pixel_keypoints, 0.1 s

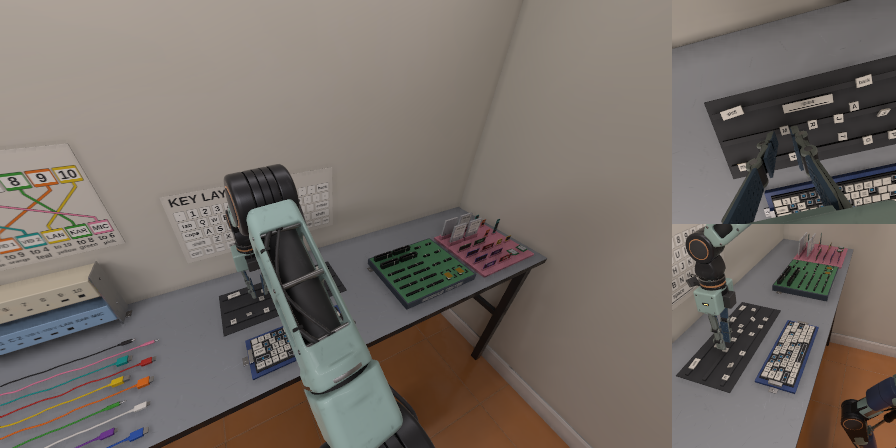R -257 219 853, 1 84 55, 89 -26 38, 25. Camera 716, 0 -83 -56

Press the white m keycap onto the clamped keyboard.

R416556500416600500429593500
